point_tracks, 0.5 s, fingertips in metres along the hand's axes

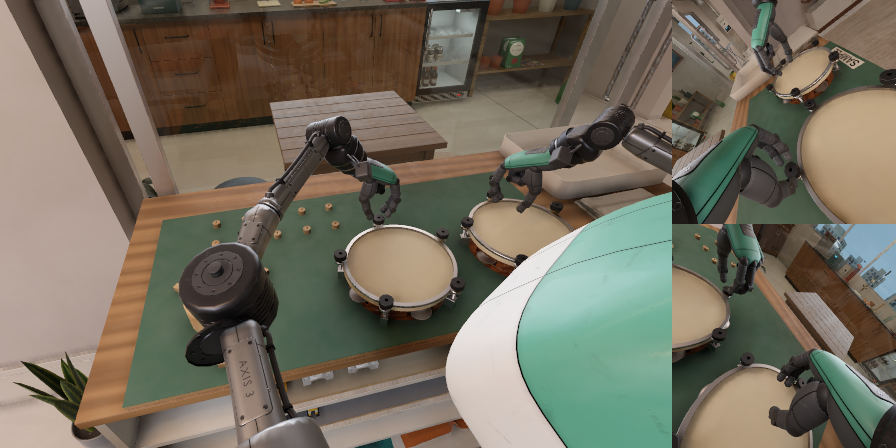R 366 -48 752, 2 77 63, -62 -49 62, 36, tips 15 21 124, 24 73 126, 7 72 125, -10 40 66, -22 39 60. L 90 -26 767, 1 77 64, -92 26 -31, 22, tips 16 -29 124, 24 -66 125, 5 -67 125, -10 -42 59, -22 -41 54. Base. Camera 569, -1 -77 -64
0: (527.0, 148.3, 0.676)
1: (521.2, 206.1, 0.735)
2: (496.7, 194.1, 0.769)
3 thumb: (0.015, 0.021, 0.124)
4 index: (0.024, 0.073, 0.126)
5 middle: (0.007, 0.072, 0.125)
6 ring: (-0.010, 0.040, 0.066)
7 little: (-0.022, 0.039, 0.060)
10: (381.1, 161.8, 0.691)
11: (368.2, 213.5, 0.761)
12: (385.6, 208.6, 0.773)
13 thumb: (0.016, -0.029, 0.124)
14 index: (0.024, -0.066, 0.125)
15 middle: (0.005, -0.067, 0.125)
16 ring: (-0.010, -0.042, 0.059)
17 little: (-0.022, -0.041, 0.054)
base: (0.000, 0.000, 0.000)

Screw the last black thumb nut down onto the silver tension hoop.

0: (527.0, 148.3, 0.675)
1: (521.2, 206.1, 0.734)
2: (496.7, 194.1, 0.769)
3 thumb: (0.015, 0.021, 0.125)
6 ring: (-0.010, 0.040, 0.065)
10: (382.5, 161.5, 0.689)
11: (376.6, 218.1, 0.747)
12: (380.1, 204.0, 0.785)
13 thumb: (0.015, -0.024, 0.124)
14 index: (0.024, -0.070, 0.125)
15 middle: (0.006, -0.071, 0.125)
16 ring: (-0.011, -0.042, 0.063)
17 little: (-0.021, -0.039, 0.059)
